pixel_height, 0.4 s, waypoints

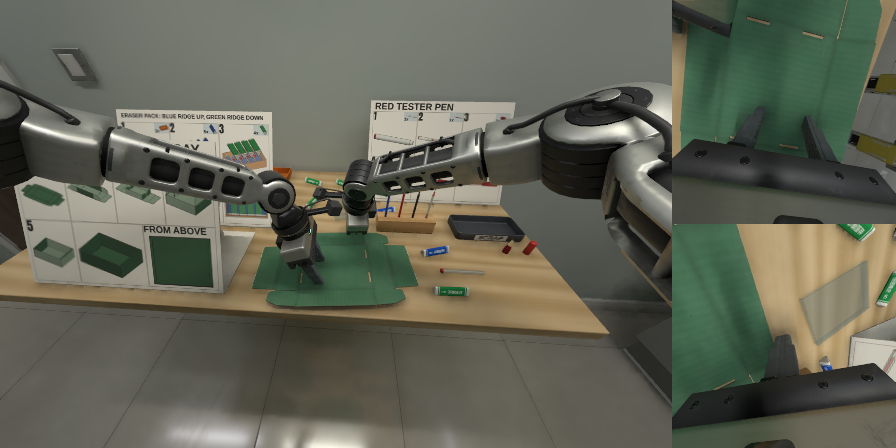R 45 394 463, -1 90 43, -2 -43 90, 0. L -39 397 322, 32 95 0, 0 0 -100, 53. Base. Head 0 40. Camera 413, 0 64 77, 100 0 0

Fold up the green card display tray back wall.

R352229012500501500501 L318270003500500500500 B500500500
